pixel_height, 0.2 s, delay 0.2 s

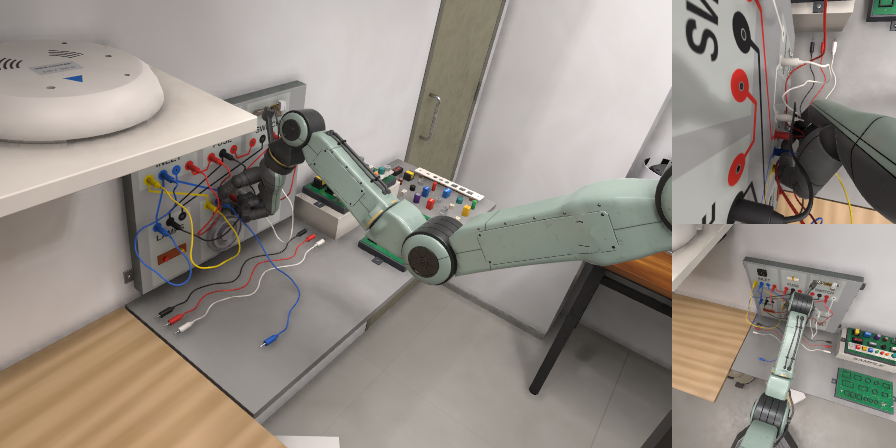R -164 615 940, -86 48 -17, 41 85 34, 0, tips 19 43 128, 24 67 132, 8 54 76, -14 52 67. Base. Camera 790, 7 55 83, 99 -13 0

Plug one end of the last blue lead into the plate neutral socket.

R227201184500499500502t503495500i499507497m500500511r501497508 B500500500
